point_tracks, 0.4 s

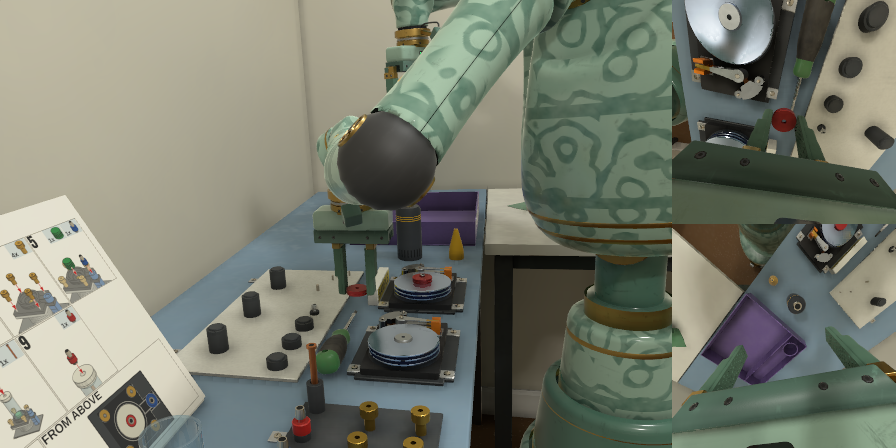R 159 -231 1168, 6 97 23, -75 20 -63, 110. L 32 93 881, 7 96 26, -96 0 26, 32. Base. Camera 380, -7 -96 -25
0: (411.9, 45.8, 1.140)
1: (434.7, 105.7, 1.209)
2: (391.7, 110.4, 1.127)
10: (351.4, 207.8, 0.851)
11: (339.5, 284.0, 0.888)
12: (372.9, 285.1, 0.874)
base: (0.000, 0.000, 0.000)

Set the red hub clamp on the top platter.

0: (411.9, 45.8, 1.140)
1: (434.7, 105.6, 1.209)
2: (391.6, 110.4, 1.127)
10: (383.8, 221.4, 0.769)
11: (373.1, 305.1, 0.804)
12: (403.4, 306.2, 0.793)
